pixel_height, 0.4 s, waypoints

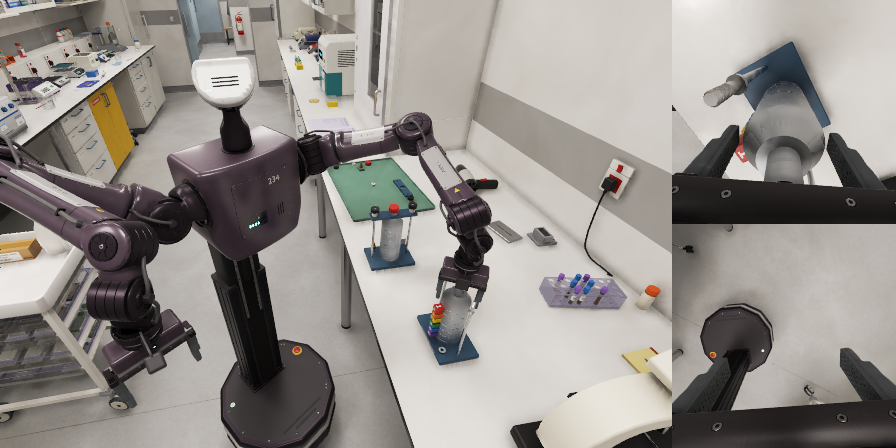R -315 587 342, 0 100 0, -69 0 -72, 110. L 324 726 643, 0 100 0, 93 0 -37, 87. Base. Camera 901, -1 59 81, 100 1 0

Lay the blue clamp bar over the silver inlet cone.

R164374314500500500500 L461271263500500500500 B500500500
